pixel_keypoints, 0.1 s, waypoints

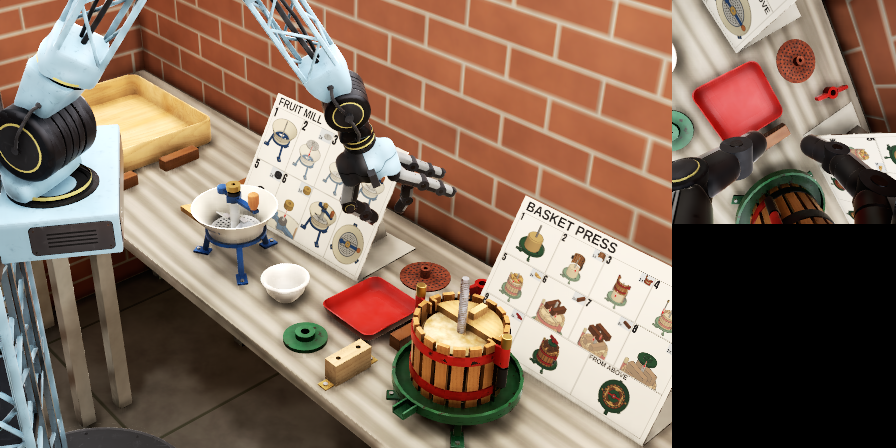R 94 -29 1847, 29 66 70, 93 -35 -5, 32, tips 0 -29 176, 30 122 159, 0 26 178, -30 125 157. Base. Camera 1218, 0 -85 -53

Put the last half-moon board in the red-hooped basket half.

R514399517519470517544450520t500500500i500503498m500500500r500501501 B500500501
